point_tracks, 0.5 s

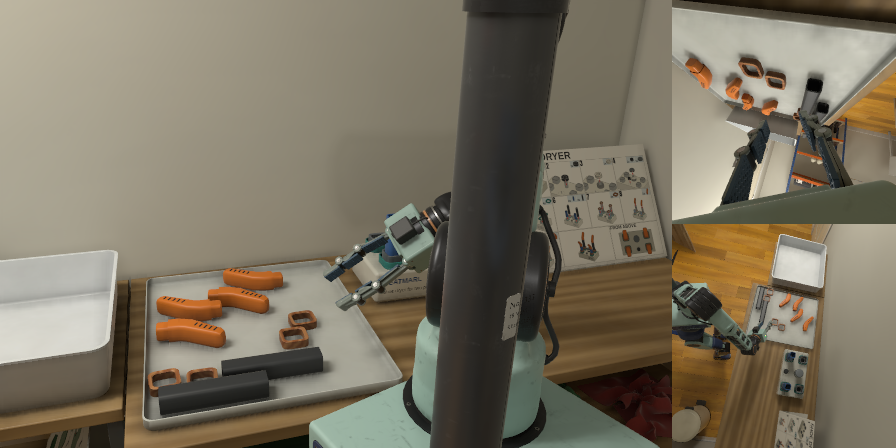R 12 108 1029, -81 55 19, 35 72 -60, 54. Base. Camera 608, 1 -94 -35
0: (398.5, 247.5, 1.007)
1: (334.3, 268.7, 1.051)
2: (349.3, 301.5, 1.007)
base: (0.000, 0.000, 0.000)

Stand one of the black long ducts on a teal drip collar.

0: (364.5, 271.7, 0.995)
1: (298.8, 294.9, 1.027)
2: (309.1, 321.2, 0.966)
